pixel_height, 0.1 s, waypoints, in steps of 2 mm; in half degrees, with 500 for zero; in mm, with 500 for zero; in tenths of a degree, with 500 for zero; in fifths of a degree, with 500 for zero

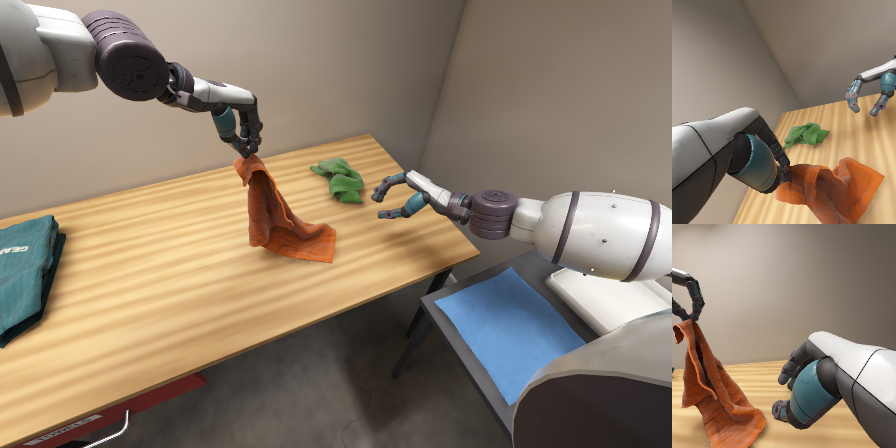R 118 507 511, -76 64 8, -20 -36 91, 28, tips 21 34 153, 30 82 154, 6 82 154. L -189 340 515, 6 99 8, -52 10 -85, 0, tips 20 -50 153, 25 -70 154, 5 -54 151. Base. Head -20 49. Camera 1497, 0 75 66, 100 0 0

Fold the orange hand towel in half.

R362209493487517526500t500500500i500500500m500500500 L247147578t507464483i504522490m502506496 B500500500 E501500
